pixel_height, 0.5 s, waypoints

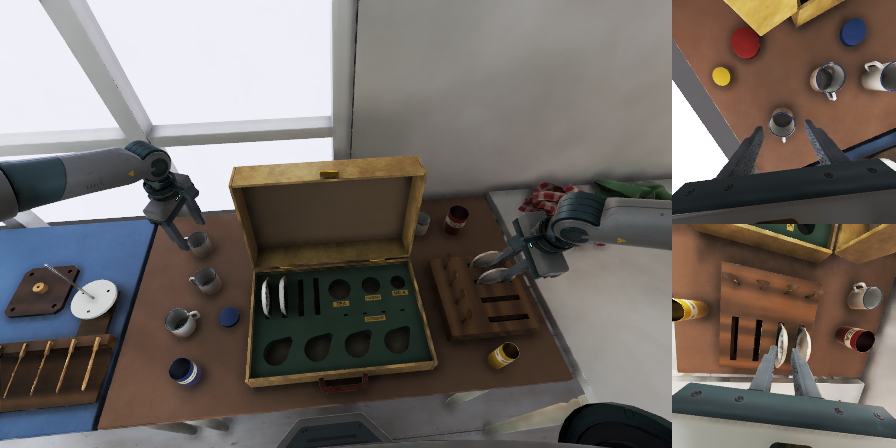R 408 681 385, -2 98 19, -9 -19 98, 26. L -392 711 506, 0 100 0, -22 0 -97, 76. Base. Head -5 53. Camera 802, 0 80 60, 100 0 0

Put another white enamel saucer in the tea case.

R495272074500500500500 L191232091 B500500500
